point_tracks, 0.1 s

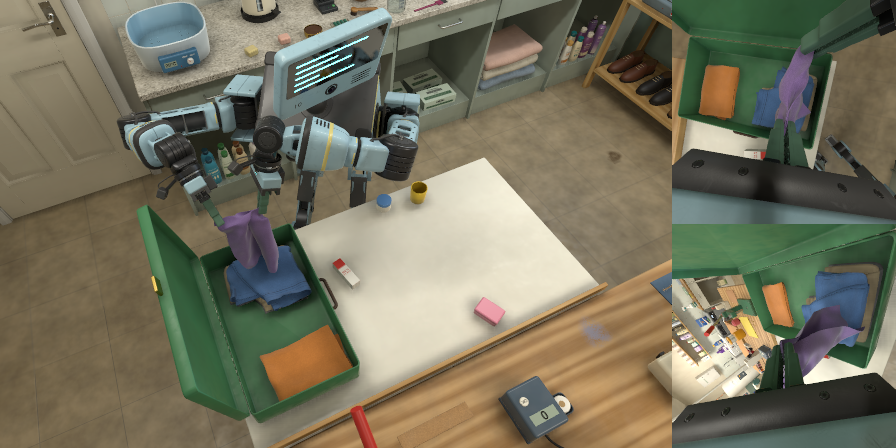R -300 -7 1182, 50 85 19, -24 -7 97, 4. L -191 -42 1192, -18 80 57, -38 -59 71, 3. Base. Camera 1240, -3 -58 -81
0: (192.2, 179.9, 1.160)
1: (218.2, 220.5, 1.170)
2: (218.2, 219.9, 1.194)
10: (265.2, 166.3, 1.123)
11: (259.9, 204.3, 1.200)
12: (262.3, 209.4, 1.183)
base: (0.000, 0.000, 0.000)

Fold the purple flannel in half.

0: (195.4, 187.4, 1.153)
1: (220.9, 228.5, 1.160)
2: (221.0, 227.9, 1.185)
10: (269.8, 173.3, 1.114)
11: (264.5, 212.0, 1.188)
12: (266.7, 216.4, 1.174)
